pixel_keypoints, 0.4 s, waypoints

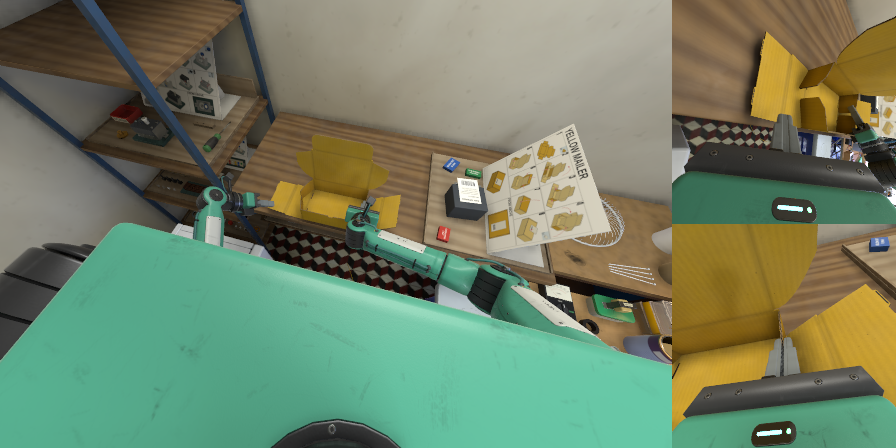R 114 -75 865, 23 -51 83, 96 24 -12, 2. L -250 -77 855, 66 -2 75, 74 -13 -66, 0. Base. Head 15 61. Camera 777, 0 -48 -88

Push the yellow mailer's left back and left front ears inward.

R524494504527470502529471504 L422448481448453505444452500 B500500500 E500500
